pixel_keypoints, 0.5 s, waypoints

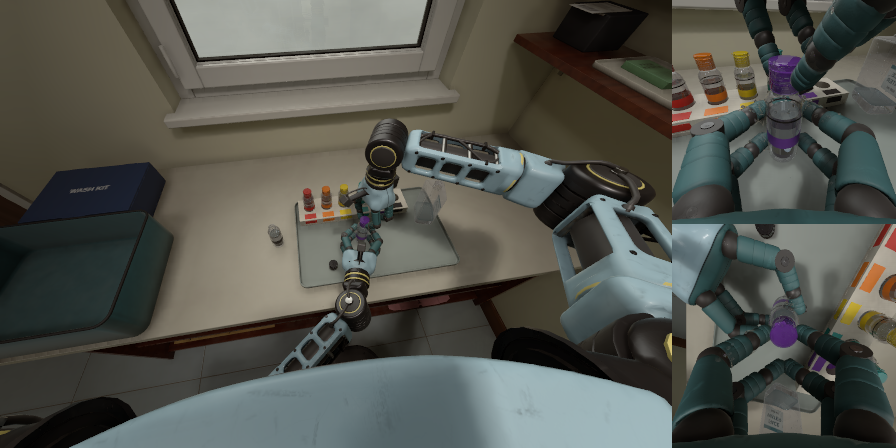R 90 -17 580, 0 55 83, -49 -73 48, 18, tips 19 -17 130, 19 17 130, -19 5 126, -19 -5 126. L 72 26 622, 16 -70 70, 99 13 -10, 25, tips 19 21 131, 19 -20 130, -19 -22 131, -19 20 131. Base. Head -8 56. Camera 604, 0 -56 -83

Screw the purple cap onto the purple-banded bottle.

R541452475531505487537496472t500522490i500465479m500479486r500521486 L521567499530513500519512498t500484494i500525490m500526490r500475489 B500500500
